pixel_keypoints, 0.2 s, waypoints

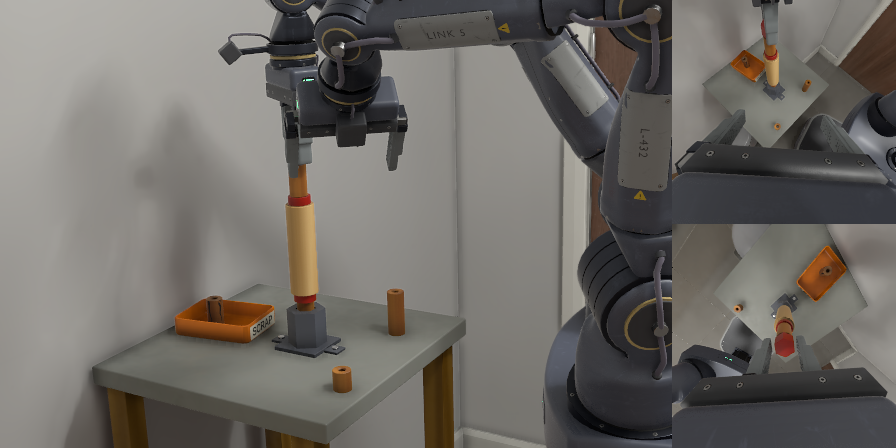R -52 -99 1395, 5 96 27, -38 -23 90, 35. L 8 -75 1220, -4 60 80, 99 -8 11, 110. Base. Camera 563, -5 -96 -27

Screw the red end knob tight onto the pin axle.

R457262499473394502450387497 L511302500 B500500500
